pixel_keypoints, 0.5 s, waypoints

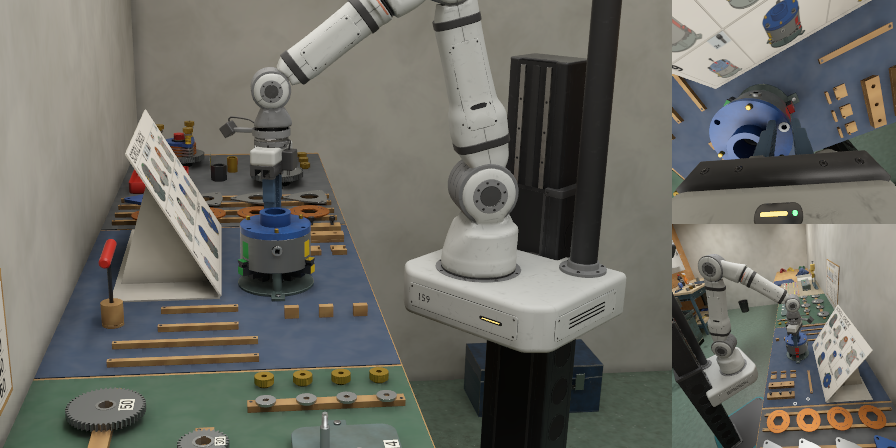R -118 -29 1739, 0 96 29, 26 -28 93, 22. Base. Camera 611, 1 -96 -29

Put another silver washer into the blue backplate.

R435363497432463495440453498 B500500500
